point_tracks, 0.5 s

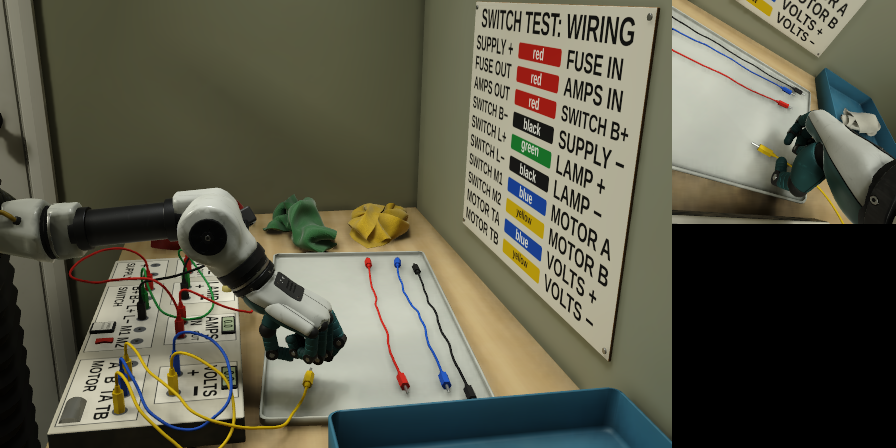R -43 183 914, 0 92 39, 100 3 -8, 11, tips 17 29 107, 18 65 108, 6 43 74, -10 40 66, -22 39 59. Base. Camera 503, 0 -95 -31
0: (300.2, 281.2, 0.867)
1: (290.7, 362.3, 0.916)
2: (313.9, 363.4, 0.913)
3: (0.017, 0.029, 0.107)
4: (0.018, 0.065, 0.108)
5: (0.006, 0.043, 0.074)
6: (-0.010, 0.040, 0.066)
7: (-0.022, 0.039, 0.059)
base: (0.000, 0.000, 0.000)

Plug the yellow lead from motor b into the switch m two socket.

0: (302.9, 297.4, 0.874)
1: (293.3, 377.0, 0.922)
2: (316.5, 378.2, 0.920)
4: (0.017, 0.065, 0.108)
7: (-0.021, 0.039, 0.059)
